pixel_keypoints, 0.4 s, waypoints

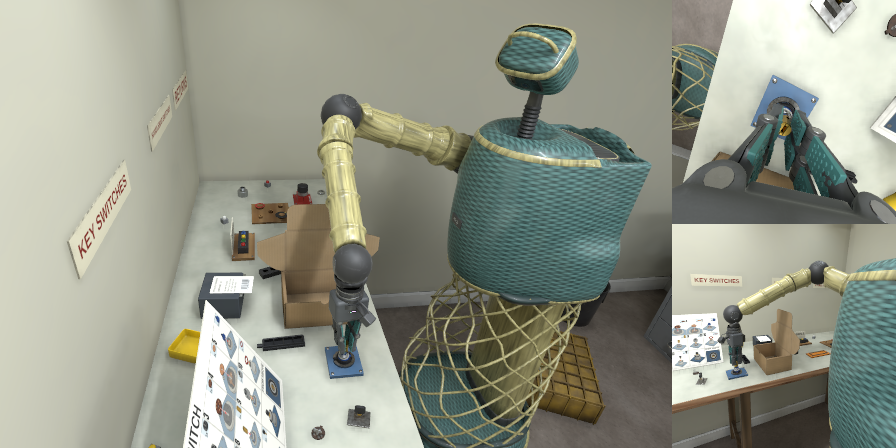R 22 285 1053, -6 86 50, -95 12 -31, 14. Base. Camera 850, 5 -86 -50

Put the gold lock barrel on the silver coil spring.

R512619499513673498504676501 B500500500
